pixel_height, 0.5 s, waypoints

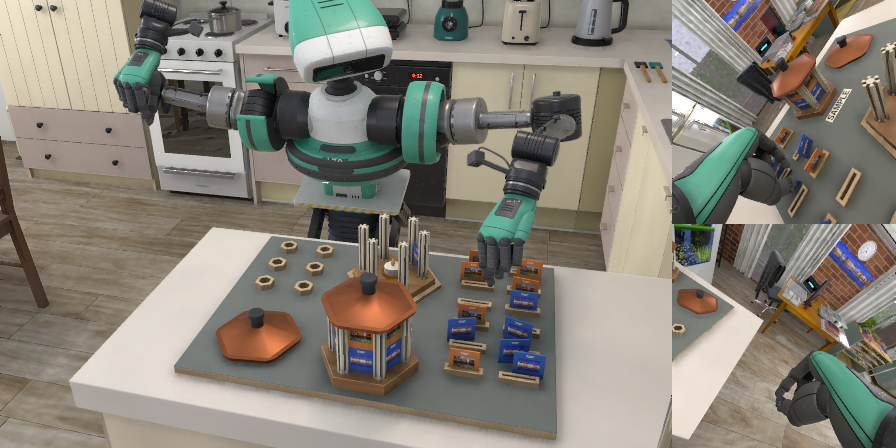R -403 431 1300, 0 100 0, -38 0 -92, 0, tips 13 40 123, 18 51 125, 6 44 68, -10 41 60, -22 40 55. L 249 598 926, 4 99 -10, 64 5 77, 4, tips 15 -33 125, 16 -61 126, 6 -44 74, -10 -40 66, -22 -39 59. Base. Camera 718, -1 47 88, 100 3 0

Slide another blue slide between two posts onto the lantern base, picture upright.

R148117287t502503500i500498500m500500499r500500500l500500500 L521305091502480512499t500500499i500500500m500501500r500499499l500500500 B500500500
